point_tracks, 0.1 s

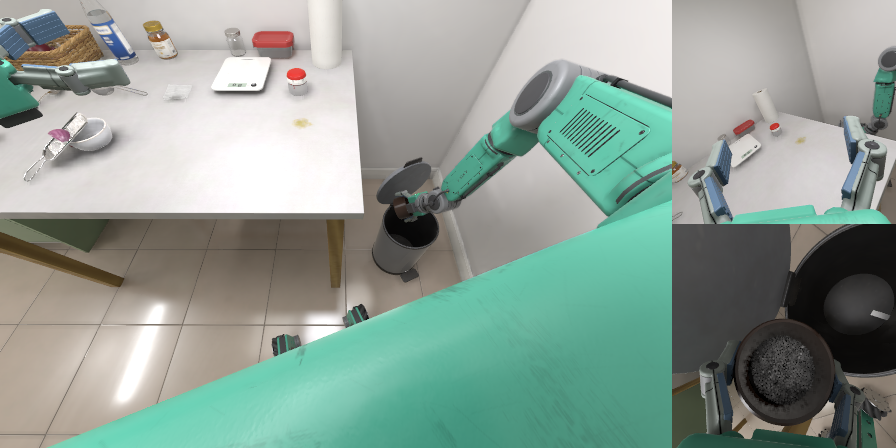R 264 -67 886, -28 2 96, 37 92 9, 93. L -297 -218 272, 61 -64 47, 78 60 -20, 116. Base. Camera 1199, 0 -51 -86
0: (421.6, 202.7, 0.771)
1: (396.8, 192.7, 0.881)
2: (406.6, 219.3, 0.891)
10: (-49.0, 77.1, 0.216)
11: (123.1, 69.4, 0.258)
12: (60.7, 20.7, 0.286)
base: (0.000, 0.000, 0.000)

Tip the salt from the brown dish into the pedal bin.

0: (422.1, 203.8, 0.782)
1: (399.4, 193.4, 0.892)
2: (404.2, 218.6, 0.900)
10: (-49.2, 77.4, 0.216)
11: (122.7, 69.4, 0.258)
12: (60.3, 20.8, 0.286)
